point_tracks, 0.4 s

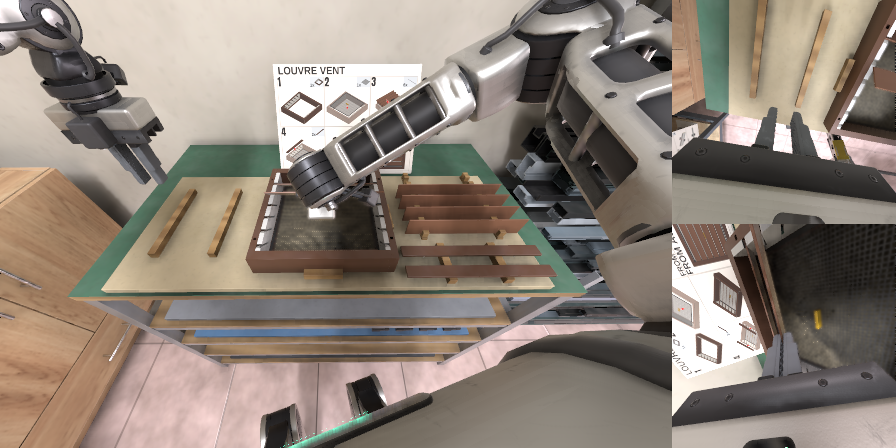R -27 -71 504, -1 -7 100, 1 100 7, 2. L -327 -85 396, 0 66 75, 100 -1 0, 20. Base. Head -17 49. Camera 441, 0 -66 -75
0: (319.7, 186.1, 0.385)
1: (322.9, 186.4, 0.504)
2: (323.0, 196.3, 0.505)
10: (94.9, 102.5, 0.306)
11: (161.1, 174.7, 0.396)
12: (138.3, 174.8, 0.396)
base: (0.000, 0.000, 0.000)
head: (-0.299, 0.849)

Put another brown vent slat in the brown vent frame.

0: (320.2, 185.4, 0.389)
1: (323.2, 186.4, 0.508)
2: (323.3, 195.3, 0.509)
10: (94.8, 102.3, 0.306)
11: (161.1, 174.6, 0.396)
12: (138.2, 174.7, 0.396)
